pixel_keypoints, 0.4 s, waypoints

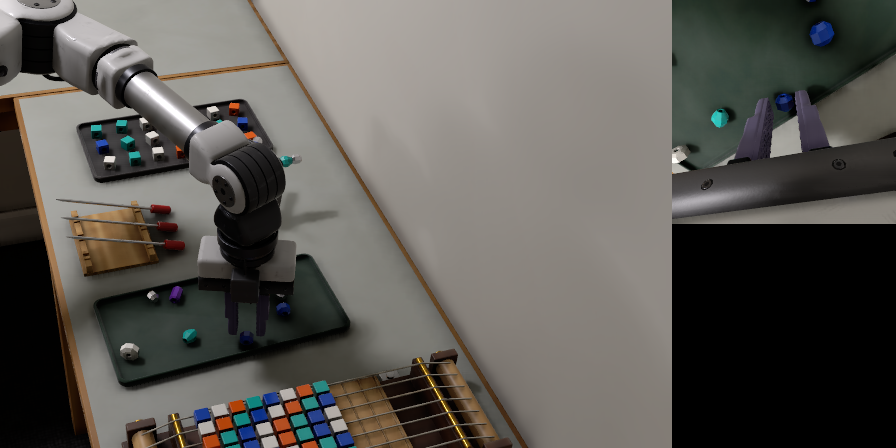R -109 122 1250, -6 77 64, 100 6 3, 23. Base. Camera 930, 7 -77 -64

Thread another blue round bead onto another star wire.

R411551509394658508428661508 B500500500
